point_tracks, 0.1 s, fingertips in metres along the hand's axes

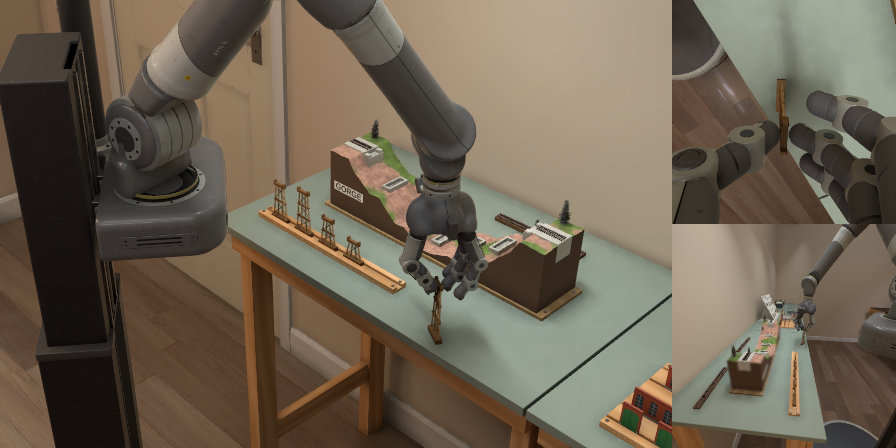R 174 94 1618, 3 85 53, 97 -15 17, 7, tips 0 -16 176, 30 27 178, 0 15 178, -30 26 178. Base. Camera 1048, 1 -85 -52
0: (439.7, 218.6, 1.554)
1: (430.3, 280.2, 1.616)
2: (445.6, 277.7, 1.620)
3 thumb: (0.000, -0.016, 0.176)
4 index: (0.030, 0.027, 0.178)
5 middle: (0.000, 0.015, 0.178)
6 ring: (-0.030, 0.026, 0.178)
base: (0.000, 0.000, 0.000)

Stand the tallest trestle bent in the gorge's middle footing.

0: (439.7, 218.6, 1.554)
1: (432.4, 279.9, 1.616)
2: (443.7, 278.0, 1.620)
3 thumb: (0.000, -0.015, 0.176)
5 middle: (0.000, 0.008, 0.177)
6 ring: (-0.030, 0.027, 0.178)
